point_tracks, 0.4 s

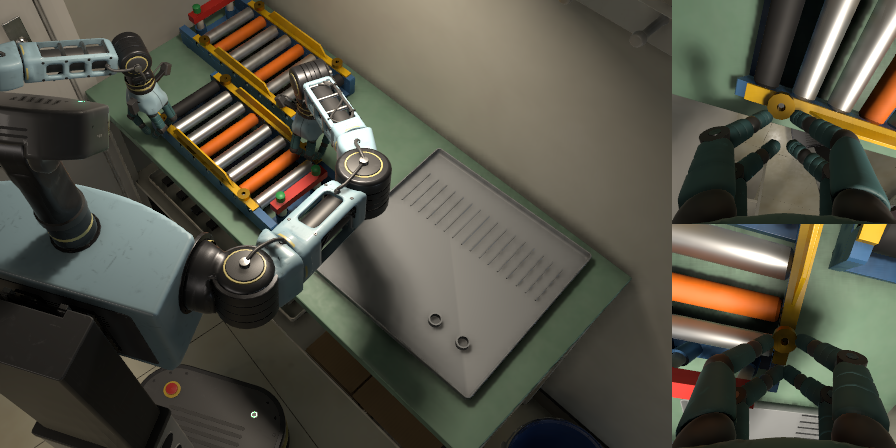R -51 -164 1496, 0 53 85, 55 -71 44, 19, tips 19 -17 130, 19 19 130, -19 4 126, -19 -6 127. L -408 -221 1529, 0 53 85, 88 40 -25, 17, tips 19 14 130, 19 -19 130, -19 -12 129, -19 11 130. Base. Camera 1264, 0 -53 -85
0: (310.7, 112.9, 1.394)
1: (307.1, 154.8, 1.487)
2: (317.1, 143.1, 1.505)
3: (0.019, -0.017, 0.130)
4: (0.019, 0.019, 0.130)
5: (-0.019, 0.004, 0.126)
6: (-0.019, -0.006, 0.127)
10: (142.4, 88.8, 1.427)
11: (161.8, 128.5, 1.524)
12: (148.6, 122.6, 1.533)
13: (0.019, 0.014, 0.130)
14: (0.019, -0.019, 0.130)
15: (-0.019, -0.012, 0.129)
16: (-0.019, 0.011, 0.130)
base: (0.000, 0.000, 0.000)

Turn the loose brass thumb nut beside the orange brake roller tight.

0: (308.1, 114.3, 1.390)
1: (305.3, 152.7, 1.489)
2: (314.4, 147.5, 1.496)
3: (0.019, 0.003, 0.121)
4: (0.019, -0.013, 0.113)
5: (-0.019, -0.014, 0.115)
6: (-0.019, 0.013, 0.116)
10: (140.2, 87.4, 1.430)
11: (157.4, 128.8, 1.525)
12: (148.9, 119.7, 1.539)
13: (0.019, 0.012, 0.130)
14: (0.019, -0.019, 0.131)
15: (-0.019, -0.013, 0.130)
16: (-0.019, 0.012, 0.130)
